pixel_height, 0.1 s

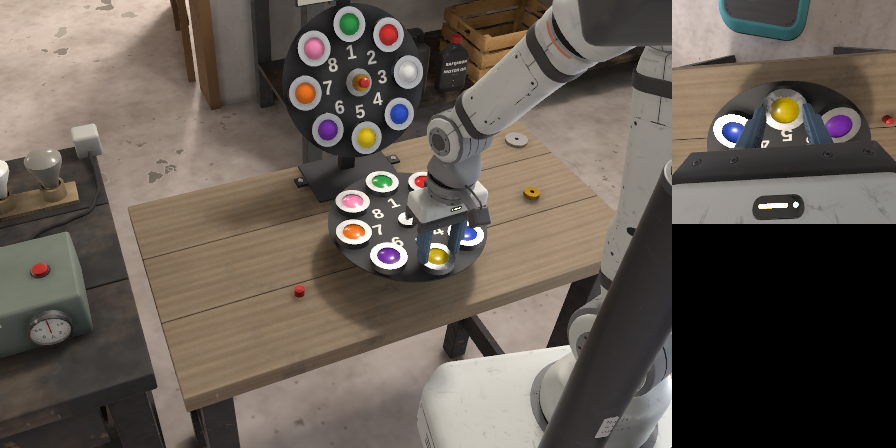R 179 748 746, 0 100 0, -92 0 -40, 45. Camera 847, 2 68 73, 100 -2 0

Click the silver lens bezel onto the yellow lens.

R442237115500500500500
